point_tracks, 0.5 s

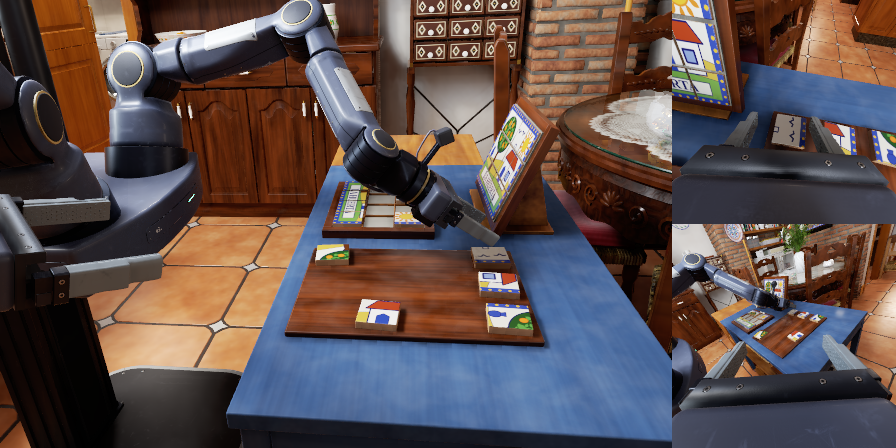R -195 11 465, 73 -9 67, 64 41 -64, 110. L 242 4 853, 84 49 22, -1 42 -91, 74. Base. Camera 435, -5 -91 -41
0: (-46.4, 252.8, 0.384)
1: (93.2, 207.1, 0.506)
2: (147.9, 269.6, 0.423)
10: (423.1, 188.7, 0.827)
11: (489.4, 238.1, 0.810)
12: (475.2, 214.1, 0.895)
base: (0.000, 0.000, 0.000)

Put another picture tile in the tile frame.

0: (-46.3, 252.6, 0.384)
1: (93.2, 207.1, 0.507)
2: (148.0, 269.3, 0.423)
10: (427.7, 196.3, 0.829)
11: (492.7, 248.1, 0.804)
12: (483.4, 222.9, 0.889)
